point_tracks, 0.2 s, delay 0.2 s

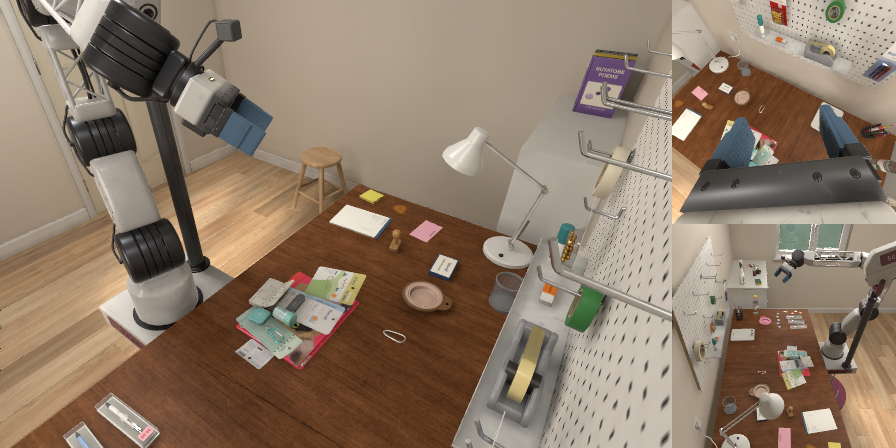R -117 -137 577, 81 50 30, 3 48 -88, 80. Camera 901, 1 -81 -58
0: (179.6, 80.4, 0.540)
1: (259.9, 121.8, 0.621)
2: (250.1, 140.0, 0.533)

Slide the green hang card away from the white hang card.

0: (210.6, 124.1, 0.639)
1: (280.2, 147.0, 0.714)
2: (274.1, 170.1, 0.632)
